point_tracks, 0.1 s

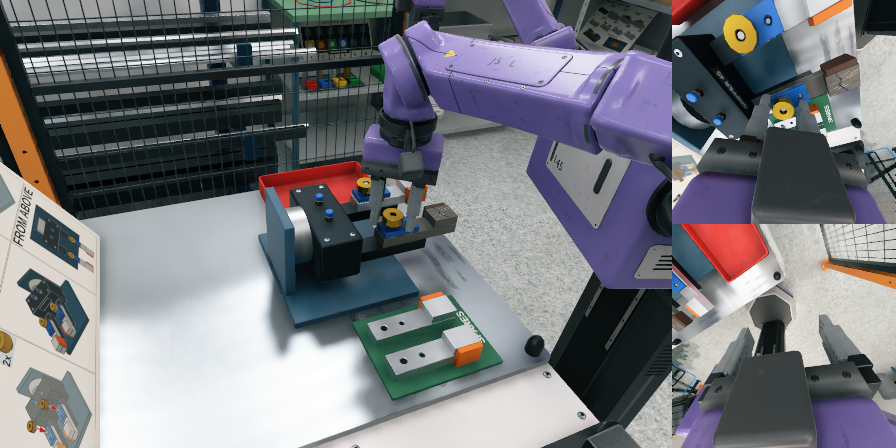R 141 -293 833, -5 79 61, -4 -61 79, 94. L 79 -11 653, -5 79 61, 97 18 -17, 39. Base. Camera 502, 5 -79 -61
0: (426.2, -18.2, 0.760)
1: (421.0, 68.1, 0.788)
2: (409.6, 46.7, 0.878)
10: (404.0, 136.7, 0.580)
11: (413.4, 219.1, 0.648)
12: (371.5, 211.4, 0.658)
base: (0.000, 0.000, 0.000)

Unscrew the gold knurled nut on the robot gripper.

0: (426.2, -18.2, 0.760)
1: (420.9, 68.1, 0.788)
2: (409.6, 46.7, 0.878)
10: (403.9, 137.1, 0.580)
11: (407.7, 226.0, 0.635)
12: (377.3, 205.7, 0.670)
